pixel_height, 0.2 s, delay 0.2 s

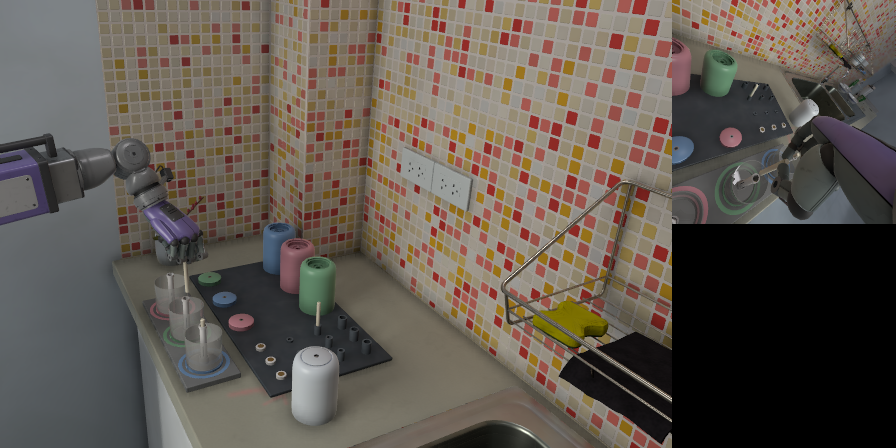R -271 572 1075, -3 100 2, 90 4 -44, 0, tips 18 37 104, 20 56 103, 7 32 73, -8 29 66, -17 31 59. Base. Camera 746, 2 40 92, 100 -5 0

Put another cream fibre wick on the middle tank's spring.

R182274153500500501500t500503498i500497498m500500501r499501498l501500502 B500500500
